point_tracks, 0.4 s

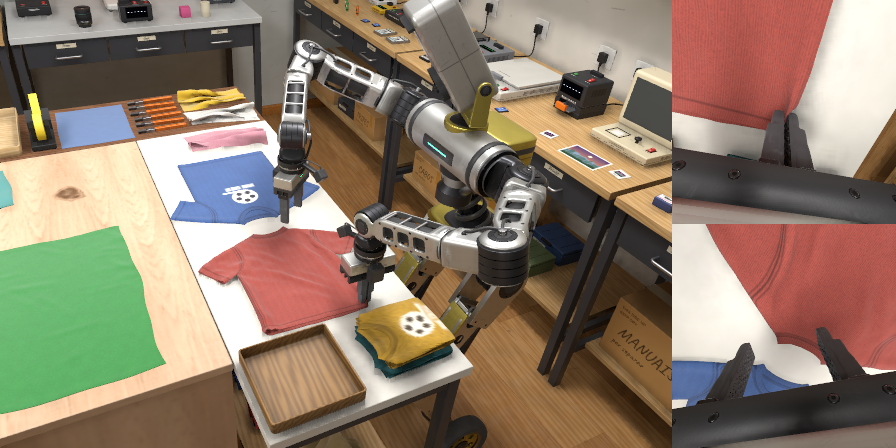R -112 -35 1461, -5 81 58, -35 53 -77, 69. L 64 162 1303, -5 81 59, 90 -22 38, 3. Base. Camera 1767, 5 -81 -58
0: (291.0, 167.7, 1.391)
1: (297.7, 200.2, 1.495)
2: (283.1, 218.3, 1.426)
10: (368.0, 253.5, 1.232)
11: (367.9, 293.7, 1.307)
12: (358.9, 296.4, 1.298)
base: (0.000, 0.000, 0.000)

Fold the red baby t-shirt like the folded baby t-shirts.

0: (300.3, 165.9, 1.391)
1: (301.4, 198.3, 1.494)
2: (297.7, 216.5, 1.428)
10: (368.0, 253.6, 1.232)
11: (368.5, 293.6, 1.308)
12: (358.3, 296.6, 1.298)
